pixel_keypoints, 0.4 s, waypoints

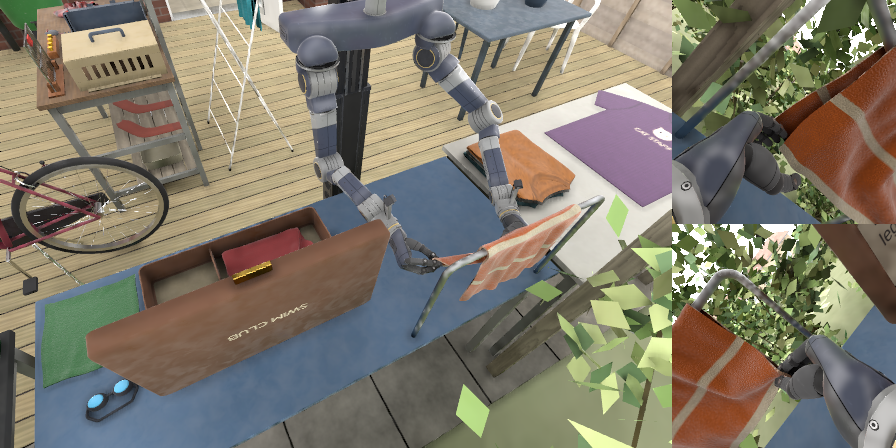R 268 102 958, 95 31 -10, -31 80 -51, 0, tips 15 42 125, 21 52 126, 4 50 125, -12 47 122, -28 49 110. L 517 78 1038, -60 62 -50, -80 -48 36, 60, tips 15 -9 124, 21 -84 126, 4 -84 126, -13 -84 122, -27 -87 110. Base. Camera 1806, 2 -61 -79

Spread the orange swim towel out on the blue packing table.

R557546499601559499599573494t506542474i497473486m501489494r500500500l500500500 L694502498666527502689548502t500500500i500500500m500500500r500500500l500500500 B500500500
